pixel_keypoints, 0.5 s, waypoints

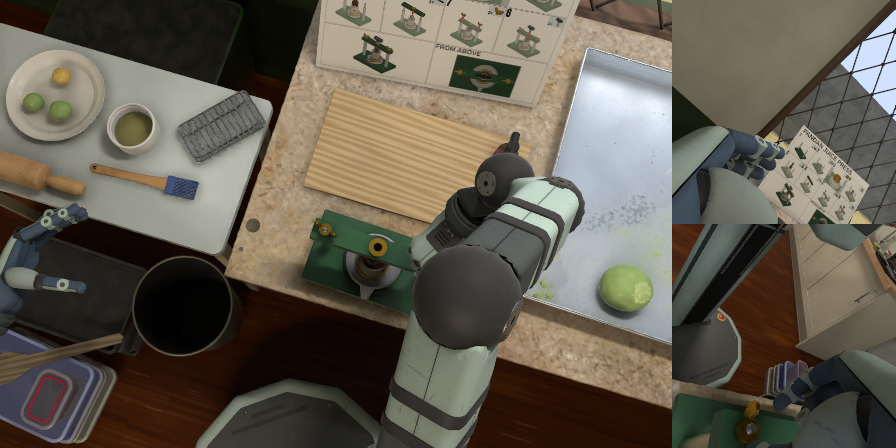R 143 55 910, 5 21 98, -79 61 -9, 18, tips 13 18 104, 13 61 105, 5 36 62, -8 34 56. L -316 30 756, 98 -20 0, 19 92 -34, 81, tips 13 10 103, 18 -89 104, 3 -89 105, -11 -90 102. Base. Camera 1093, 0 -22 -98

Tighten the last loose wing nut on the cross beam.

R609538501594534504597576500t500500500i500500500m500500499r500500499 L147564500242594500239478500 B500500500
